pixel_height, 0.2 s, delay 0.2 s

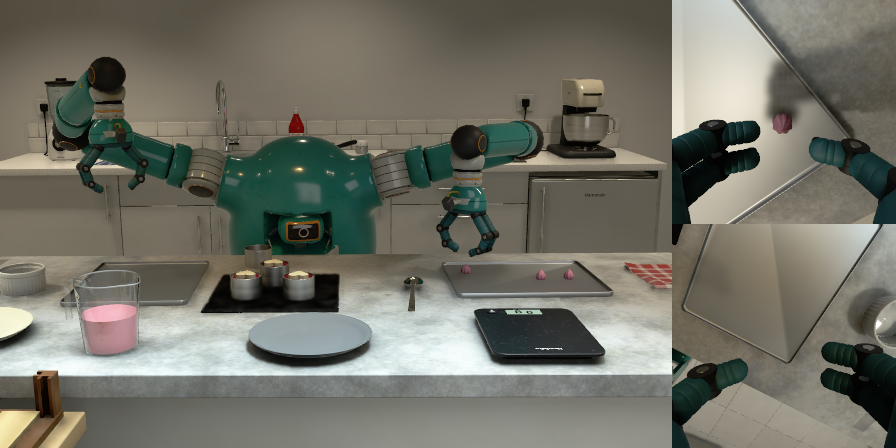R -464 258 1612, 1 100 -1, -83 0 -56, 55, tips 0 -36 135, 12 36 135, -12 36 135. L 268 402 1600, -1 100 -1, -72 0 69, 35, tips 0 27 130, 12 -25 131, -12 -25 131. Base. Camera 448, 0 21 98, 100 1 0

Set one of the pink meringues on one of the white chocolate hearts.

R114188191500500500499t500500500i500500500m500500500 L465257036500500500501t500501500i500500500m500500500 B500500500
